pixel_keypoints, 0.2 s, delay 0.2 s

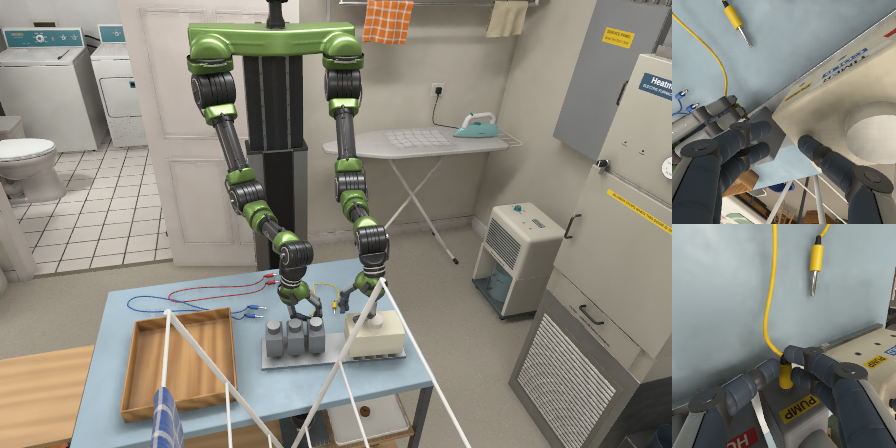R -72 285 1326, 45 76 47, 89 -44 -15, 4, tips 0 -11 144, 12 8 147, -12 12 145. L 44 257 1257, -46 77 43, 73 61 -31, 25, tips 0 22 145, 12 -20 146, -12 -20 146. Base. Camera 1889, 4 -83 -55

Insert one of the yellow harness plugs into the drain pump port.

R457602492474644491478641492t500532479i500472483m500473486 L534596510523649510504624515t500528504i500500500m500500500 B500500500
